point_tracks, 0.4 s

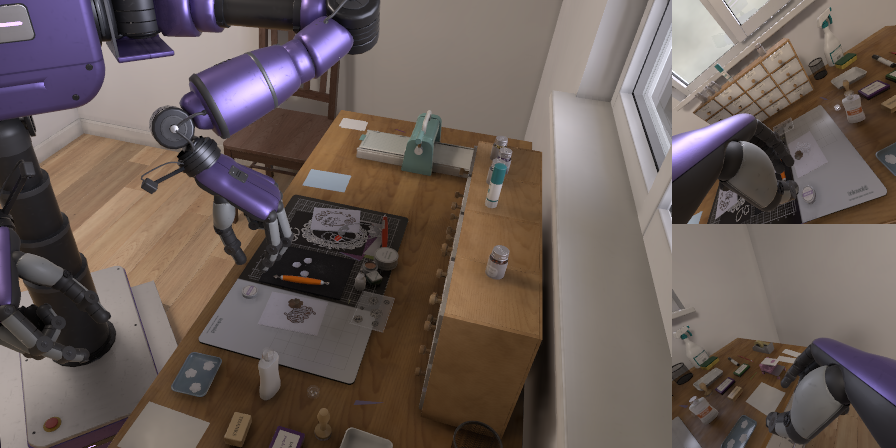R -451 196 971, 71 57 42, -6 64 -77, 37, tips 27 38 218, 26 126 219, 11 76 130, -17 70 116, -37 68 104. L -188 75 1215, -2 80 60, -99 -9 8, 30, tips 26 -54 218, 42 -110 219, 11 -110 219, -17 -70 116, -37 -68 104. Camera 1684, 4 -79 -61
0: (22.7, 297.5, 0.921)
1: (92.1, 319.5, 0.992)
2: (78.9, 344.3, 0.949)
3: (0.027, 0.038, 0.218)
4: (0.026, 0.126, 0.219)
5: (0.011, 0.076, 0.130)
6: (-0.017, 0.070, 0.116)
7: (-0.037, 0.068, 0.104)
10: (247.9, 213.0, 1.143)
11: (241.0, 254.9, 1.217)
12: (262.6, 257.1, 1.213)
13: (0.026, -0.054, 0.218)
14: (0.042, -0.110, 0.219)
15: (0.011, -0.110, 0.219)
16: (-0.017, -0.070, 0.116)
17: (-0.037, -0.068, 0.104)

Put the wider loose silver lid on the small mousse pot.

0: (22.9, 297.3, 0.921)
1: (92.3, 319.3, 0.993)
2: (79.2, 344.2, 0.949)
10: (241.5, 217.4, 1.159)
11: (234.8, 257.9, 1.234)
12: (256.1, 260.2, 1.230)
16: (-0.017, -0.071, 0.115)
